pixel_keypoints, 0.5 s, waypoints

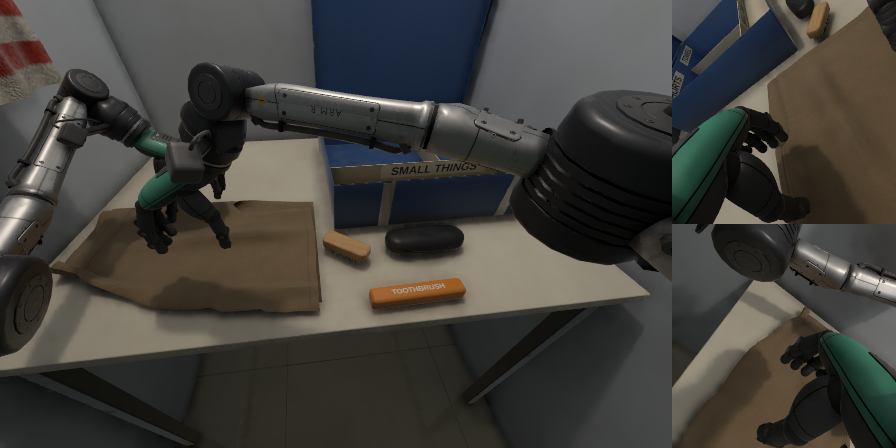R -211 27 369, 0 76 65, -100 4 -5, 74, tips 15 2 125, 21 91 126, 4 92 125, -12 90 122, -27 91 108. L -297 -62 531, 1 75 66, -98 15 -16, 68, tips 15 -5 125, 21 -88 125, 4 -88 125, -12 -89 122, -28 -91 109. Base. Head 0 22. Camera 374, 0 -75 -66

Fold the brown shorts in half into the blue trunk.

R307459583371551564321553568t500514500i500491500m500494500r500499500l500500500 L340386526342468523384461520t500500500i500500500m500500500r500500500 B500500500
